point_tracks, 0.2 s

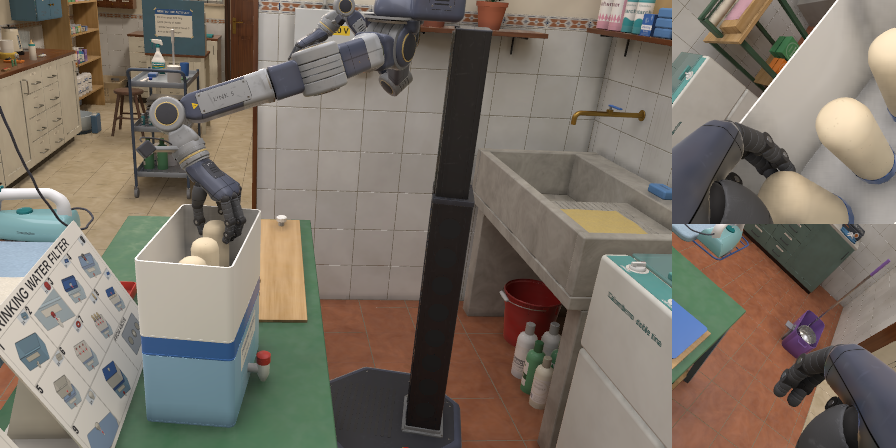R -96 -506 1980, -6 93 37, -98 1 -19, 53, tips 15 13 124, 24 81 126, 7 81 125, -10 40 66, -21 39 59. L -233 16 1164, -6 93 37, -90 -21 37, 45, tips 15 -16 125, 24 -76 126, 7 -76 126, -10 -40 66, -21 -39 60. Base. Camera 740, 6 -93 -37
0: (307.5, 31.5, 1.936)
1: (316.8, 70.0, 1.987)
2: (294.9, 69.1, 1.973)
3: (0.015, 0.013, 0.124)
4: (0.024, 0.081, 0.126)
5: (0.007, 0.081, 0.125)
6: (-0.010, 0.040, 0.066)
7: (-0.021, 0.039, 0.059)
10: (214.0, 171.6, 1.120)
11: (201.1, 227.5, 1.176)
12: (228.8, 234.6, 1.152)
13: (0.015, -0.016, 0.125)
14: (0.024, -0.076, 0.126)
15: (0.007, -0.076, 0.126)
16: (-0.010, -0.040, 0.066)
17: (-0.021, -0.039, 0.060)
base: (0.000, 0.000, 0.000)

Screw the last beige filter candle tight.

0: (307.9, 31.4, 1.936)
1: (317.2, 69.8, 1.987)
2: (295.3, 69.0, 1.973)
4: (0.025, 0.081, 0.126)
7: (-0.021, 0.040, 0.059)
10: (214.0, 171.7, 1.120)
11: (204.4, 228.4, 1.174)
12: (225.3, 233.8, 1.155)
13: (0.015, -0.023, 0.124)
14: (0.024, -0.073, 0.125)
15: (0.007, -0.074, 0.125)
16: (-0.010, -0.041, 0.066)
17: (-0.021, -0.039, 0.059)
